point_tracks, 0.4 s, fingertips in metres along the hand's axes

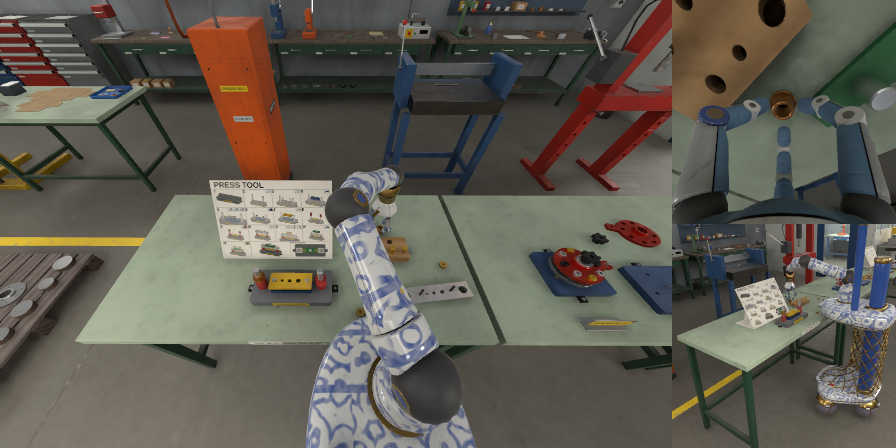R 184 5 929, 0 65 76, -28 -73 62, 39, tips 0 -28 146, 23 13 146, -24 14 147. Base. Head 0 50. Camera 1604, 0 -65 -76
0: (384.3, 203.6, 0.837)
1: (382.3, 229.5, 0.911)
2: (376.6, 219.1, 0.947)
3 thumb: (0.000, -0.028, 0.146)
4 index: (0.023, 0.013, 0.146)
5 middle: (-0.024, 0.014, 0.147)
base: (0.000, 0.000, 0.000)
head: (0.001, 0.869)

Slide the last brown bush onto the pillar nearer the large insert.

0: (383.6, 206.3, 0.849)
1: (381.8, 231.7, 0.923)
2: (376.1, 221.4, 0.959)
4 index: (0.024, 0.014, 0.146)
head: (-0.001, 0.869)
